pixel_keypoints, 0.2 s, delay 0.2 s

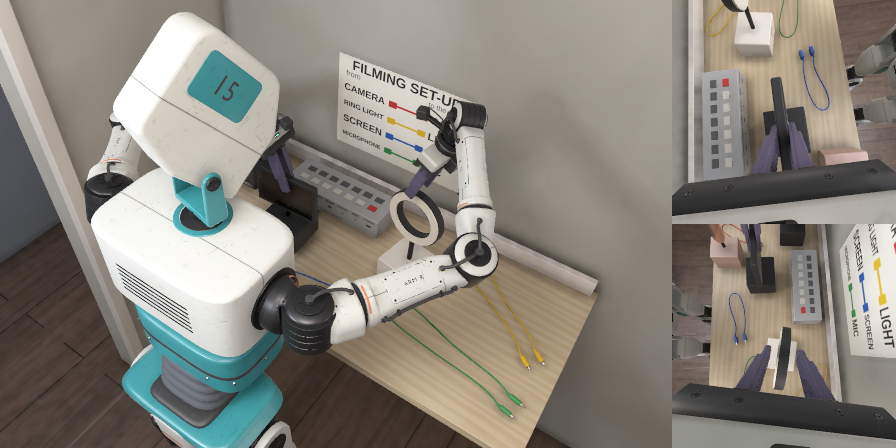R 195 -88 1406, -26 48 84, 70 -50 50, 48. L -126 -105 1577, 26 79 55, -54 59 -60, 18. Base. Camera 2049, 2 -69 -72

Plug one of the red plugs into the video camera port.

R602400499572453499590433499 L434387491448449496452442489 B500500500
